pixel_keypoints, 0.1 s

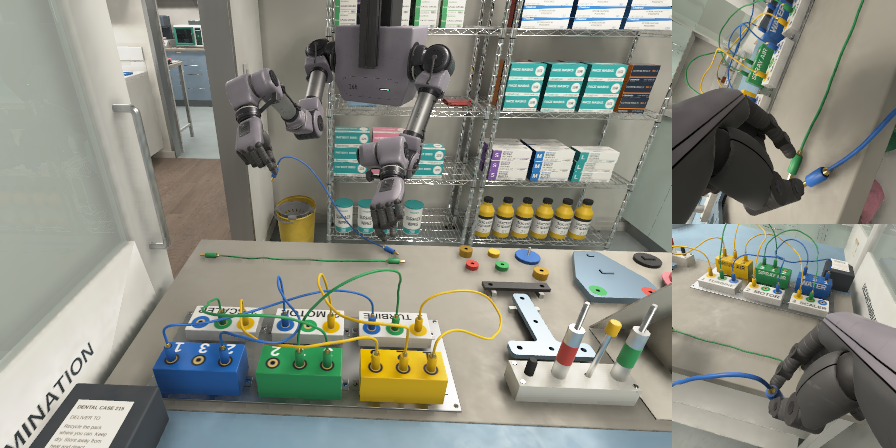R -165 -144 1010, 42 80 42, -13 52 -85, 1, tips 13 34 124, 21 56 126, 5 45 63, -12 43 56, -28 40 51. L 133 26 962, 25 96 14, 52 -25 82, 11, tips 15 -28 124, 22 -64 126, 5 -44 74, -11 -40 66, -27 -38 59. Base. Camera 537, 1 -88 -48

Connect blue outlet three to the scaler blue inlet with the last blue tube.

R413355500437415497435418503t503510497i499491497m500500500r500500500l500499501 L541445502555511504549517497t500500500i500500500m500501500r500500500l500500500 B500500500
